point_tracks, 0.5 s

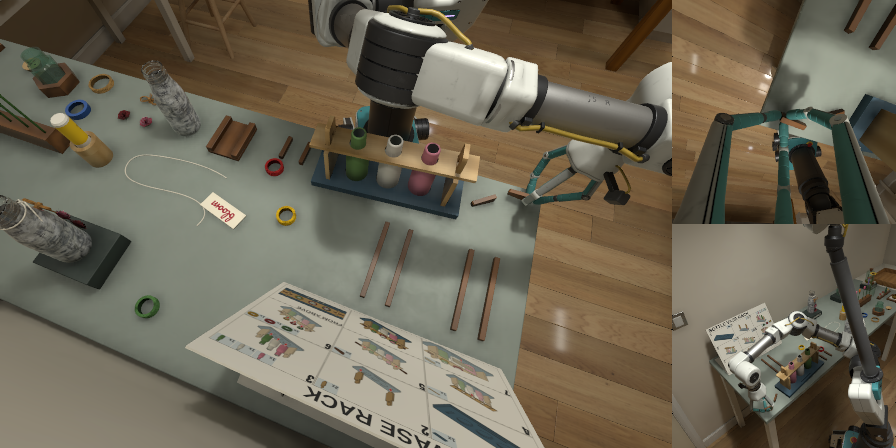R 404 -55 702, -11 36 93, -88 -46 7, 9, tips 0 -11 198, 10 5 198, -9 5 198. Base. Camera 656, -2 -41 -91
0: (575.3, 166.9, 0.591)
1: (537.2, 199.7, 0.701)
2: (524.4, 193.3, 0.703)
3: (0.000, -0.011, 0.198)
4: (0.010, 0.005, 0.198)
5: (-0.009, 0.005, 0.198)
base: (0.000, 0.000, 0.000)

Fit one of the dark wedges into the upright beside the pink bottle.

0: (570.6, 124.1, 0.513)
1: (540.5, 175.5, 0.614)
2: (529.2, 171.2, 0.620)
3: (0.000, -0.009, 0.197)
4: (0.003, 0.002, 0.196)
5: (-0.004, 0.002, 0.196)
